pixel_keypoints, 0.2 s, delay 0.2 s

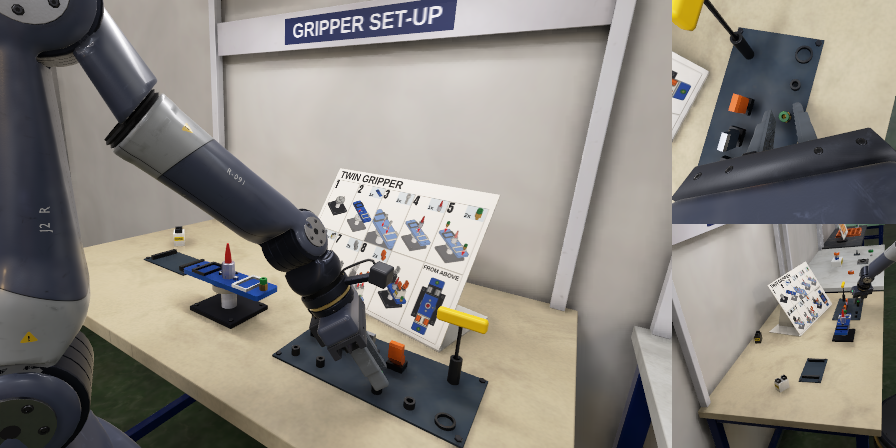R 59 210 526, 51 84 19, -6 25 -97, 27. Base. Camera 373, 5 -96 -26

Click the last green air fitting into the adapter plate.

R498617500540711476541724526
